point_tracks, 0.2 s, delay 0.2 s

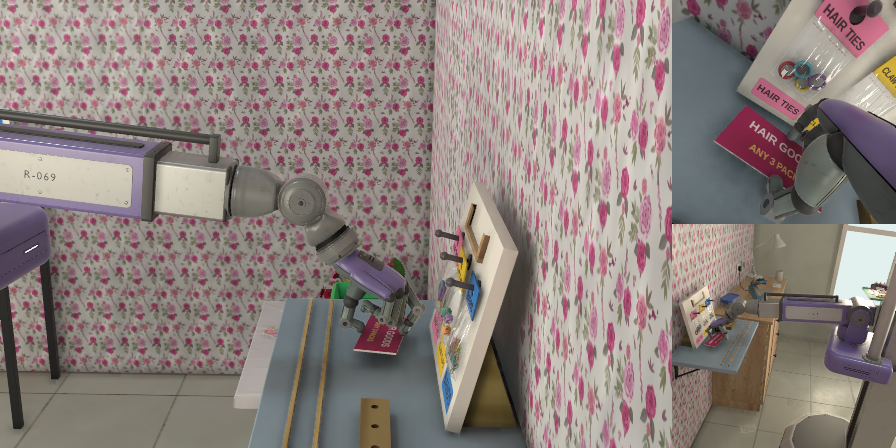R 66 160 1302, 0 96 28, 98 6 -19, 25, tips 16 16 108, 16 80 108, 7 32 74, -8 28 68, -17 31 59. Base. Camera 552, 0 -96 -28
0: (381.9, 254.4, 1.268)
1: (365.0, 331.4, 1.306)
2: (395.9, 334.0, 1.298)
3: (0.016, 0.016, 0.108)
4: (0.016, 0.080, 0.108)
5: (0.007, 0.032, 0.074)
6: (-0.008, 0.028, 0.068)
7: (-0.017, 0.031, 0.059)
base: (0.000, 0.000, 0.000)

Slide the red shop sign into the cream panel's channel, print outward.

0: (380.1, 248.3, 1.267)
1: (370.7, 326.4, 1.303)
2: (391.6, 327.5, 1.297)
3: (0.016, 0.022, 0.107)
4: (0.017, 0.073, 0.107)
5: (0.007, 0.032, 0.070)
6: (-0.008, 0.028, 0.063)
7: (-0.016, 0.031, 0.057)
